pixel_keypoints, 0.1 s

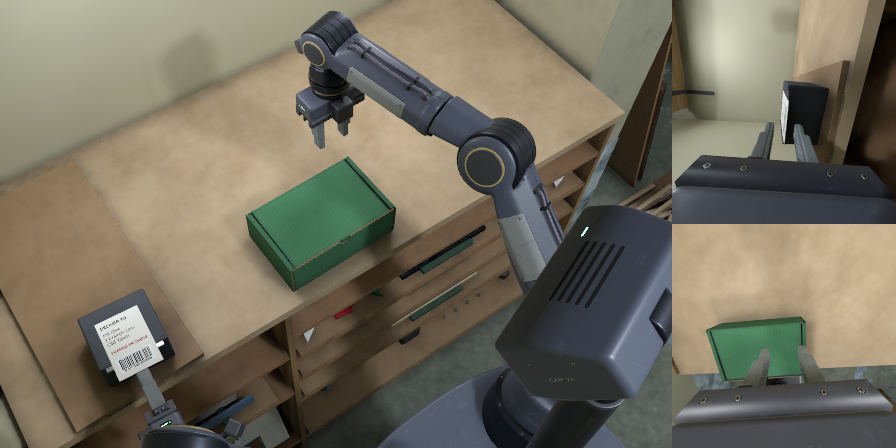R -8 -160 1354, 1 55 84, 81 -49 32, 40. L -298 252 1209, -50 -68 54, 4 60 80, 28. Base. Camera 1239, -1 -55 -83

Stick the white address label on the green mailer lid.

R493295500481377500508354500 L342826504315742503308722502
